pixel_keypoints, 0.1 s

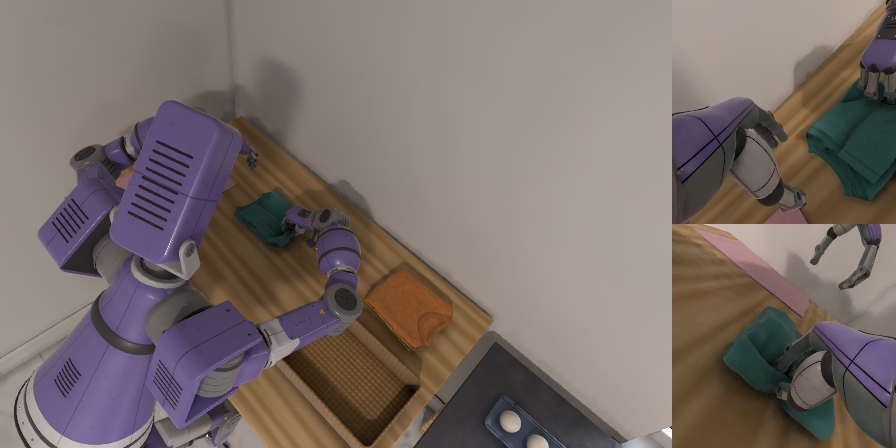R -142 26 1364, -26 49 83, -71 -68 17, 0, tips 15 44 121, 27 57 125, 4 57 124, -13 53 121. L -300 -171 1333, -13 62 77, -85 33 -41, 64, tips 15 -7 124, 21 -86 125, 4 -87 125, -13 -87 121. Base. Camera 1888, 13 -62 -77

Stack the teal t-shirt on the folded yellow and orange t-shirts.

R462483502457516501453509501t505525486i493482491m501490496r500500500 L402373500390423499417410502t500500500i500500500m500500500r500500500 B500500500
